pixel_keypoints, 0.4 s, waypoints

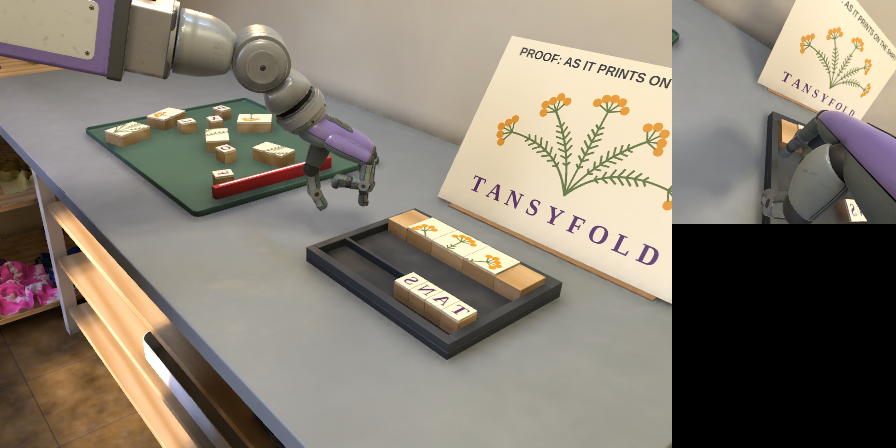R 10 -35 882, -3 88 47, 97 -9 22, 23, tips 15 18 122, 16 77 123, 6 36 87, -9 32 79, -18 32 70. Base. Camera 443, 2 -89 -46

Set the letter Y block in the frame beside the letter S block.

R459295629448406629472408614t500499500i500499500m500500500r500500499l500500501 B500500500
